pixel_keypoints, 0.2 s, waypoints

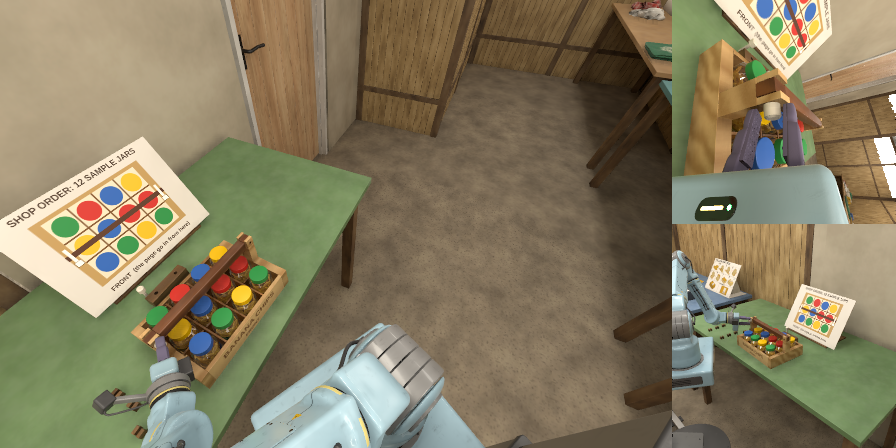R -350 242 596, -53 -54 66, 12 -81 -57, 27. Base. Camera 751, 0 -67 -75

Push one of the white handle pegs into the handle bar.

R340767492 B500500500
